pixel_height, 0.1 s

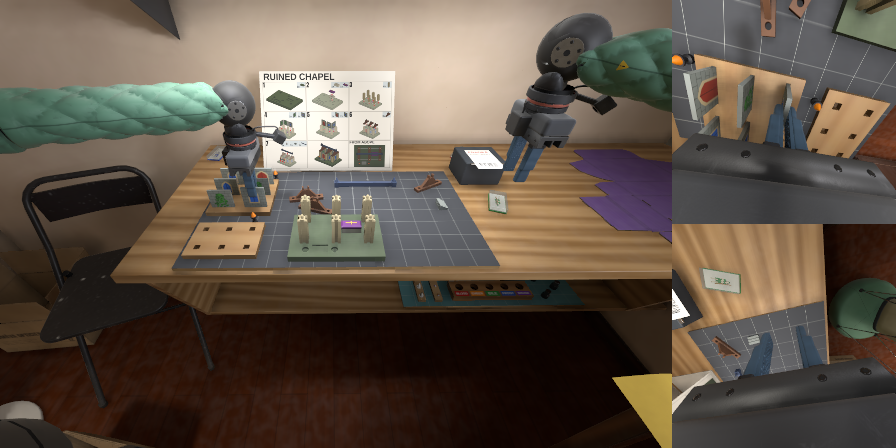R 360 280 494, 1 100 0, 1 0 -100, 34. L -210 390 587, 0 100 0, 1 0 -100, 5. Camera 462, 0 65 76, 100 0 0

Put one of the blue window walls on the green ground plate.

R514169183 L254177110500500500496
